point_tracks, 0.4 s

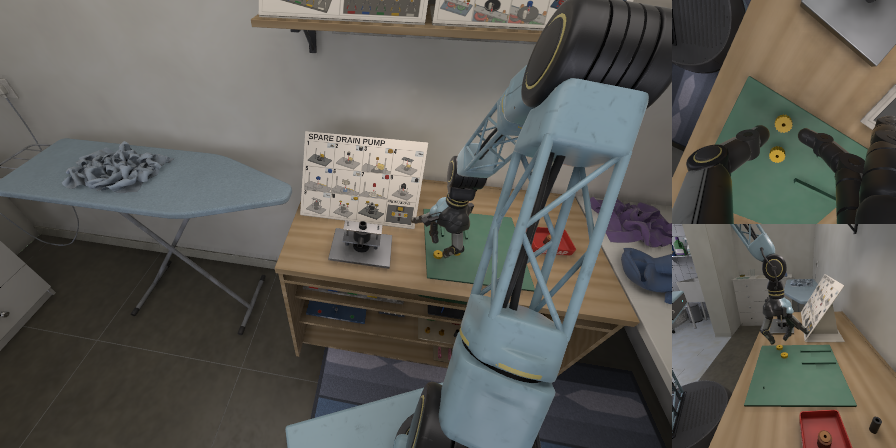R 332 65 1017, 0 71 71, -35 -67 66, 38, tips 0 -32 176, 30 120 161, 0 29 178, -30 122 159. Camera 1638, 0 -70 -71
0: (450.2, 216.1, 0.932)
1: (445.7, 250.2, 0.998)
2: (435.3, 237.2, 1.036)
3: (0.000, -0.032, 0.176)
4: (0.030, 0.120, 0.161)
5: (0.000, 0.029, 0.178)
6: (-0.030, 0.122, 0.159)

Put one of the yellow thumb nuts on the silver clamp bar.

0: (448.6, 220.5, 0.945)
1: (444.2, 253.8, 1.011)
2: (434.1, 240.9, 1.049)
4: (0.030, 0.125, 0.157)
5: (0.000, 0.030, 0.178)
6: (-0.030, 0.125, 0.156)
